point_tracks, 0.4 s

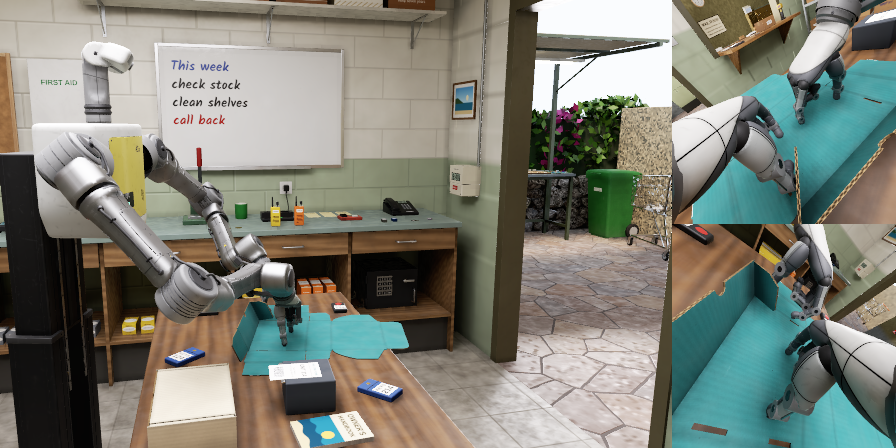R -144 324 1622, 4 98 17, 16 -18 97, 58, tips 10 0 133, 16 102 135, 7 47 80, -11 44 71. L -185 279 1734, -1 100 -7, -95 2 32, 25, tips 15 -22 122, 17 -78 124, 7 -47 80, -11 -43 71. Base. Camera 619, 0 -98 -17
0: (283.5, 294.2, 1.602)
1: (282.5, 338.7, 1.584)
2: (289.1, 328.7, 1.660)
3: (0.010, 0.000, 0.133)
4: (0.016, 0.102, 0.135)
5: (0.007, 0.047, 0.080)
6: (-0.011, 0.044, 0.071)
10: (276.7, 273.4, 1.743)
11: (269.7, 311.6, 1.741)
12: (282.7, 312.1, 1.727)
13: (0.015, -0.022, 0.122)
14: (0.017, -0.078, 0.124)
15: (0.007, -0.047, 0.080)
16: (-0.011, -0.043, 0.071)
base: (0.000, 0.000, 0.000)

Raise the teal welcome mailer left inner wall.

0: (283.7, 300.9, 1.601)
1: (283.1, 344.4, 1.592)
2: (288.5, 336.1, 1.653)
3: (0.013, 0.021, 0.134)
4: (0.017, 0.087, 0.137)
10: (279.7, 253.4, 1.771)
11: (272.8, 290.7, 1.775)
12: (283.1, 291.5, 1.749)
13: (0.015, -0.023, 0.122)
